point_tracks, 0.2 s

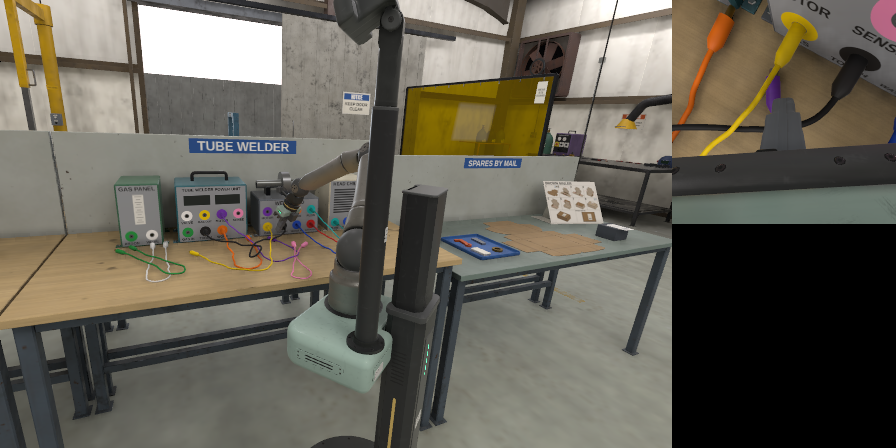R -245 18 1549, -46 73 50, 54 -21 81, 0. Base. Camera 530, 5 -96 -28
0: (289.0, 206.0, 1.490)
1: (276.3, 227.7, 1.541)
2: (279.4, 226.7, 1.557)
base: (0.000, 0.000, 0.000)

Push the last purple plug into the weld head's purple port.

0: (286.5, 210.4, 1.502)
1: (273.9, 231.8, 1.553)
2: (277.0, 230.7, 1.570)
